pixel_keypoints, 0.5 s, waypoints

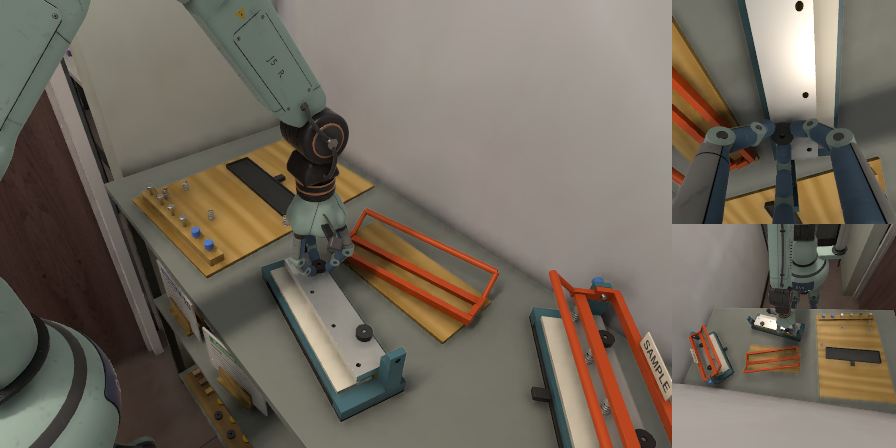R -31 67 779, 0 78 62, -98 -12 14, 21, tips 0 -20 146, 15 8 146, -15 9 146. Base. Camera 614, 3 -78 -63

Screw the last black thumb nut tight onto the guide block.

R480472501483564492480548510t500509496i487493493m514491493 B500500500
